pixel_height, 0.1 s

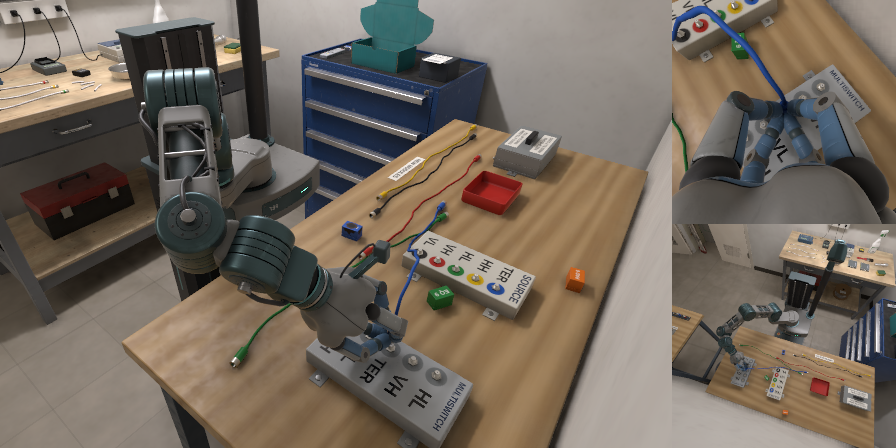R 84 507 425, 63 75 21, -28 47 -84, 4, tips 0 -15 153, 18 0 156, 0 8 157, -7 0 157. Base. Camera 583, 1 58 81, 100 -2 0

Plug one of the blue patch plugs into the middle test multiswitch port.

R382336068495496502496t500530478i451500453m500452447r548500447
